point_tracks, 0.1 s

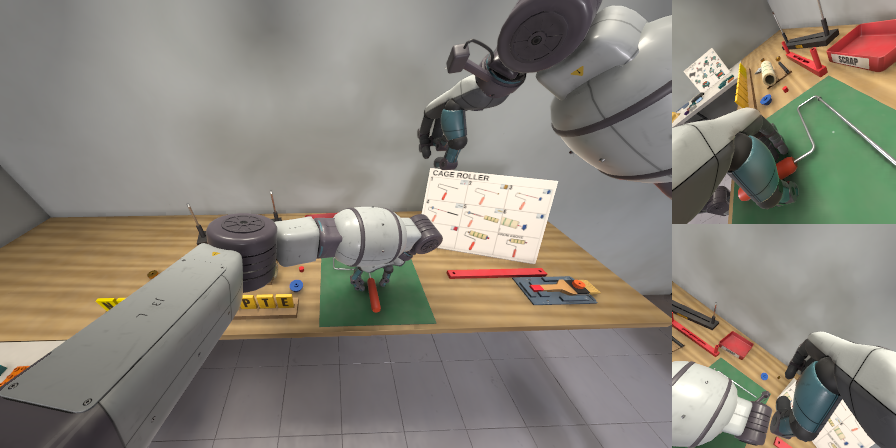R 209 -133 483, 0 79 62, -13 -61 78, 19, tips 24 31 133, 26 85 135, 8 55 93. L 121 198 755, 3 80 60, 100 -4 0, 50, tips 22 -23 153, 30 -93 155, 6 -93 154. Base. Camera 1448, 0 -79 -62
0: (449.5, 98.7, 0.409)
1: (436.1, 165.2, 0.468)
2: (427.7, 158.0, 0.498)
3: (0.024, 0.031, 0.133)
4: (0.026, 0.085, 0.135)
5: (0.008, 0.055, 0.093)
10: (373.4, 256.5, 0.683)
11: (381.3, 281.2, 0.755)
12: (360.5, 282.1, 0.755)
13: (0.022, -0.023, 0.153)
14: (0.030, -0.093, 0.155)
15: (0.006, -0.093, 0.154)
base: (0.000, 0.000, 0.000)

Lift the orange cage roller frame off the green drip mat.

3: (0.024, 0.031, 0.134)
5: (0.008, 0.055, 0.094)
10: (373.4, 257.0, 0.684)
11: (381.3, 281.6, 0.756)
12: (360.6, 282.5, 0.756)
14: (0.030, -0.093, 0.154)
15: (0.006, -0.094, 0.154)
